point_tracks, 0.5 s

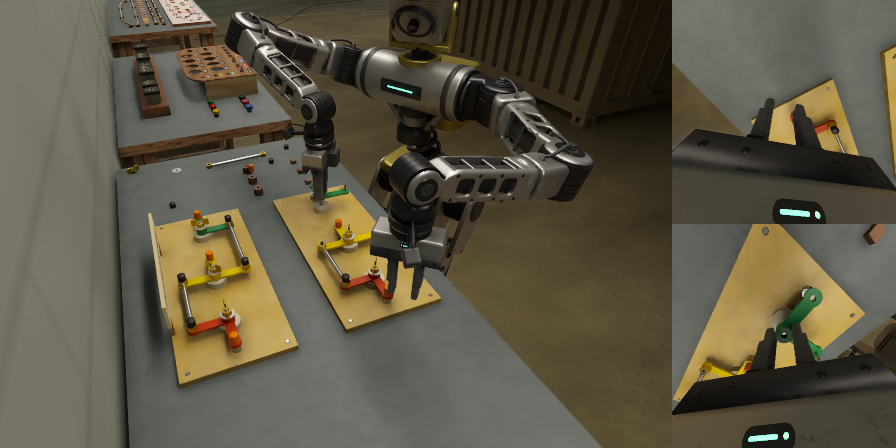R -37 -80 1103, 1 82 58, 29 -56 78, 23. L 114 107 765, 0 82 57, -94 -19 28, 28. Base. Camera 1496, -1 -82 -58
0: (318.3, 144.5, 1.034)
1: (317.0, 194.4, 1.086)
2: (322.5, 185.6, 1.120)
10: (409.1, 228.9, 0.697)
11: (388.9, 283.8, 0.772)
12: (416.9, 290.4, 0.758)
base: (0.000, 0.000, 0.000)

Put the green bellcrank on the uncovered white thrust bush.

0: (318.4, 149.0, 1.040)
1: (317.8, 197.2, 1.097)
2: (321.8, 190.7, 1.122)
10: (409.2, 228.8, 0.697)
11: (389.0, 283.7, 0.772)
12: (417.1, 290.3, 0.758)
